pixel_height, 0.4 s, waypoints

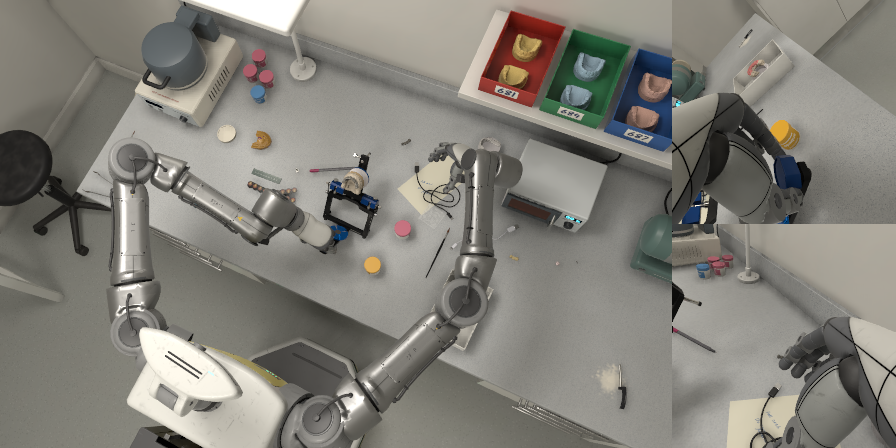R 117 1430 597, -44 88 -14, -22 4 97, 82, tips 11 2 134, 25 100 136, 7 100 135, -11 100 132. L -212 1480 419, 5 99 9, -88 0 47, 16, tips 16 -32 133, 15 -79 134, 7 -48 68, -11 -46 60. Base. Camera 1599, -11 95 31, 99 12 0

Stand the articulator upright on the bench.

R439173170500500500501t500500500i500500500m500500500r500500500 L318258076502500499485t501462482i511553475m500500500r500501501 B500500500
